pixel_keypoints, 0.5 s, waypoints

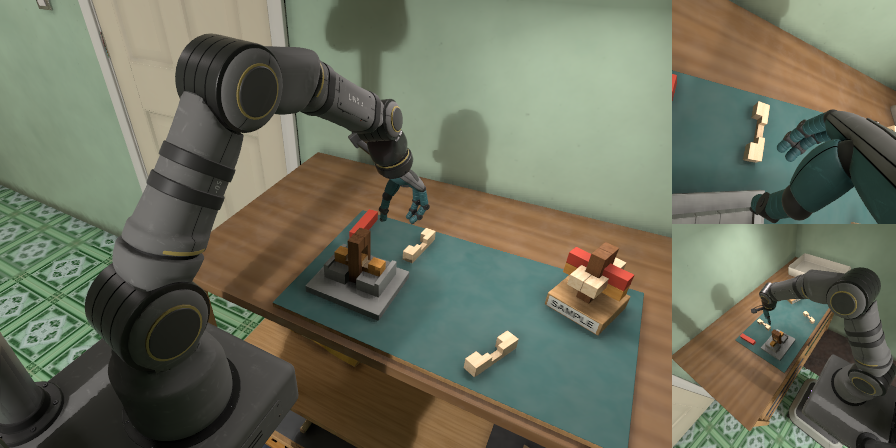R 119 -16 888, -21 84 49, 91 -2 42, 47, tips 13 9 105, 18 69 105, 3 69 105. Base. Camera 1462, -4 -81 -58

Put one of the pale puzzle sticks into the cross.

R625429572587502573601486593t500500500i500500500m500500500
